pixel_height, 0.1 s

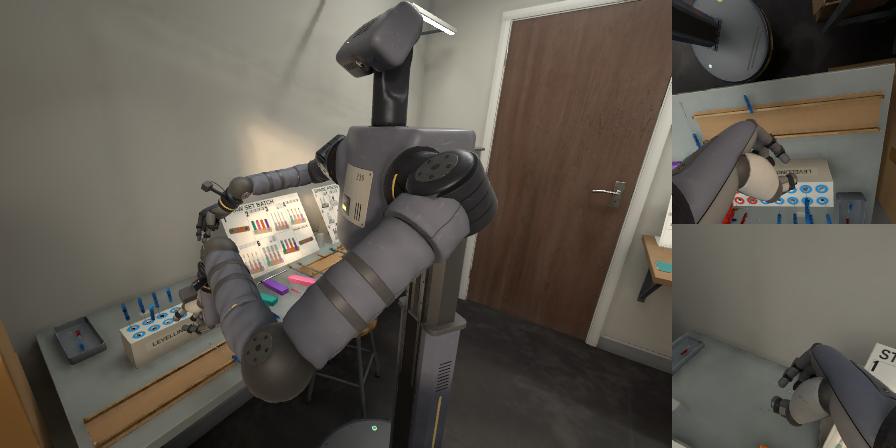R -445 380 963, -27 90 -33, -77 0 63, 5, tips 15 32 125, 15 61 125, 7 43 74, -10 40 66, -21 39 59. L -353 452 607, -85 49 19, -50 -86 -1, 6, tips 15 -31 125, 15 -61 125, 6 -44 75, -10 -40 66, -22 -39 59. Base. Camera 603, 0 32 95, 100 -1 0

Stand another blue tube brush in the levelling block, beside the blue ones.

R201237224500500500501t500500500i500500500m500500500r500500500l500500500 L191326139512482475501t500500500i500500500m500500499r500500500l500500500 B500500500
